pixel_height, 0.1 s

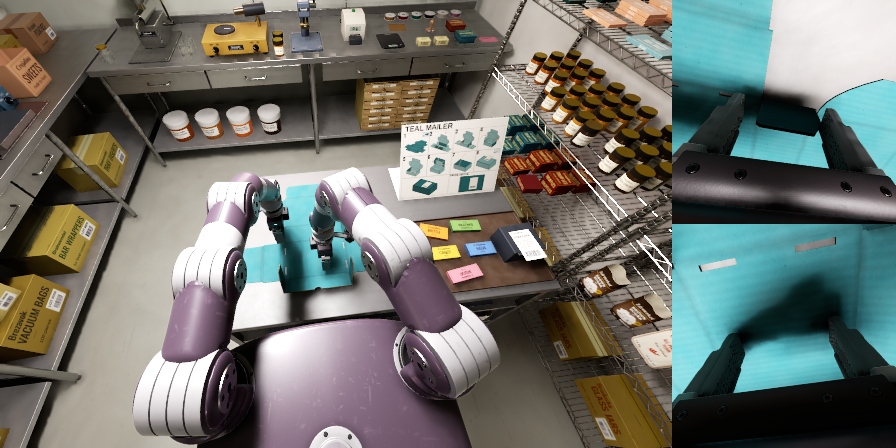R -41 880 456, 0 100 0, 13 0 -99, 89. L -207 843 540, 0 100 0, -16 0 99, 80. Base. Head -8 56. Camera 895, 0 83 56, 100 0 0

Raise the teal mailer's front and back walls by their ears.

R324256002500500500501 L279229051500500500499
